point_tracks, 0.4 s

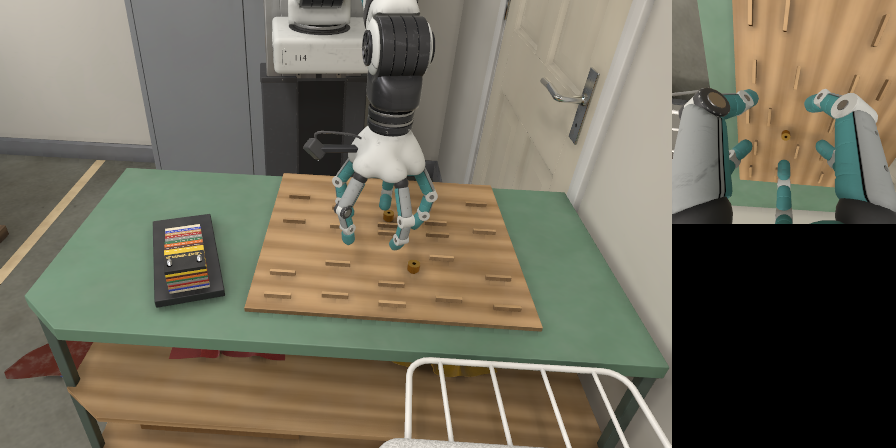R 64 -5 758, -4 82 58, 76 -35 55, 92, tips 0 -60 147, 49 -16 147, 30 42 147, -30 41 147, -49 -16 147. Base. Camera 540, 3 -82 -57
0: (386.4, 145.9, 0.689)
1: (350.2, 233.1, 0.727)
2: (404.6, 206.7, 0.789)
3: (0.000, -0.060, 0.147)
4: (0.049, -0.016, 0.147)
5: (0.030, 0.042, 0.147)
6: (-0.030, 0.041, 0.147)
7: (-0.049, -0.016, 0.147)
base: (0.000, 0.000, 0.000)

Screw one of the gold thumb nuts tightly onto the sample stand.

0: (426.7, 160.0, 0.711)
1: (410.5, 245.0, 0.749)
2: (420.1, 216.6, 0.811)
3: (0.000, -0.044, 0.147)
4: (0.031, -0.010, 0.147)
5: (0.019, 0.026, 0.147)
6: (-0.019, 0.026, 0.147)
7: (-0.031, -0.010, 0.147)
